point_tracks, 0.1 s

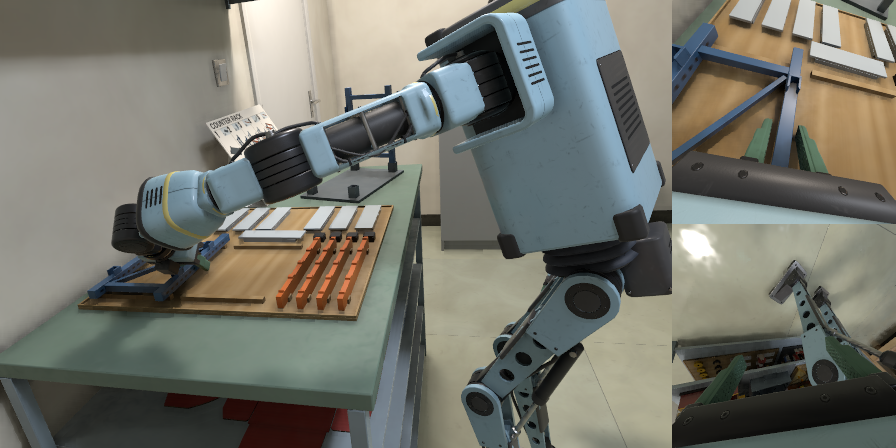R 676 266 1398, -37 93 2, 20 10 -97, 110. L -303 89 973, 24 38 89, 97 -2 -25, 34. Base. Camera 1271, -10 -93 -36
0: (566.7, 272.9, 1.396)
1: (538.5, 302.9, 1.462)
2: (566.8, 314.9, 1.335)
10: (162.9, 245.0, 0.866)
11: (206.1, 264.0, 0.966)
12: (184.0, 263.8, 0.979)
base: (0.000, 0.000, 0.000)

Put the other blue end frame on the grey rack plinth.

0: (566.8, 273.0, 1.396)
1: (538.6, 302.9, 1.462)
2: (566.9, 315.0, 1.335)
10: (162.9, 245.0, 0.866)
11: (199.1, 263.9, 0.970)
12: (190.9, 263.9, 0.975)
